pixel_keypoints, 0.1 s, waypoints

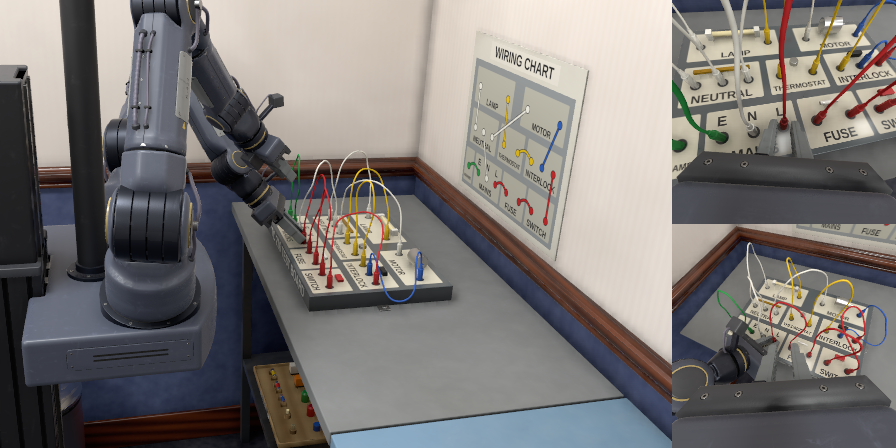R -106 -106 1655, 46 51 72, 69 31 -66, 19. L -84 26 1803, 67 68 28, 0 38 -93, 19. Base. Camera 750, 6 -93 -37

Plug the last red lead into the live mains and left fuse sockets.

R419373500 L421452497 B500500500
